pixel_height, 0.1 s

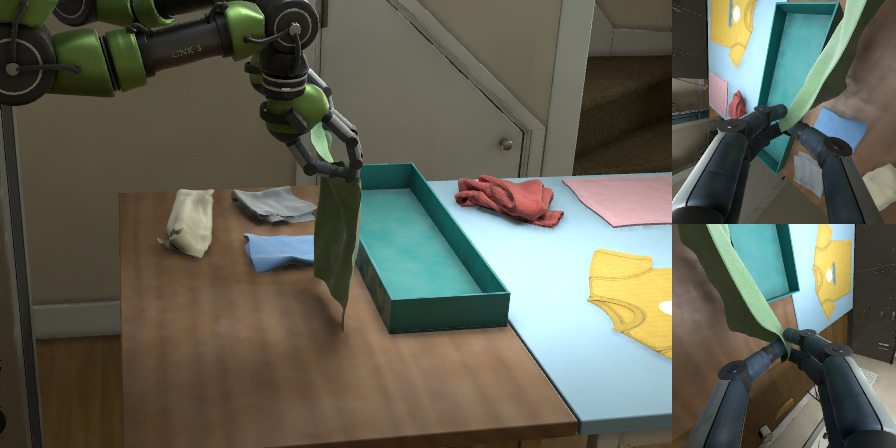R 33 511 1382, 64 76 12, 77 -64 0, 0, tips 0 -4 146, 12 8 148, -12 4 147. L -8 511 1595, 61 79 11, -73 61 -32, 0, tips 0 6 146, 12 -5 147, -12 -5 148. Base. Camera 788, 1 39 92, 100 -4 0

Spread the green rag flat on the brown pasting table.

R348182259498498501500t500515492i500487494m500488494 L320133259502502499500t500485492i500512495m500514494 B500500500
